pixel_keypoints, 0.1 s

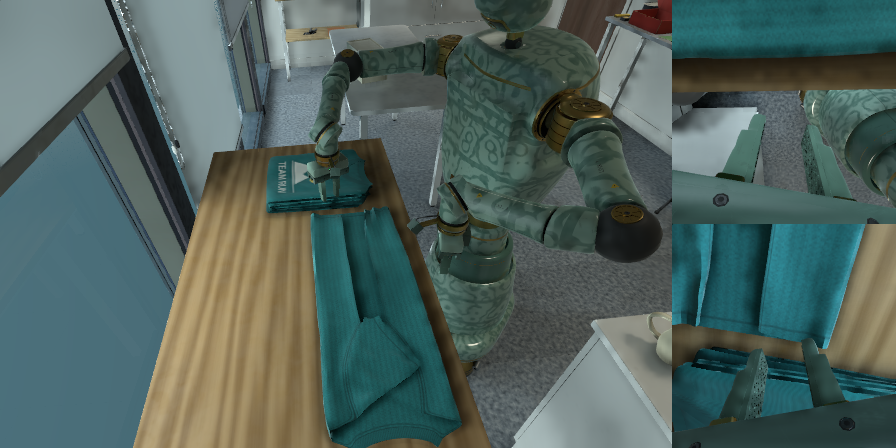R -18 -89 1142, 5 74 67, -88 35 -33, 32. L 265 96 933, 5 74 67, 15 -67 73, 33. Base. Camera 1617, -4 -74 -68

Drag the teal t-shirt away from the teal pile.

R491405500 L613503500605545500606569500 B494448558
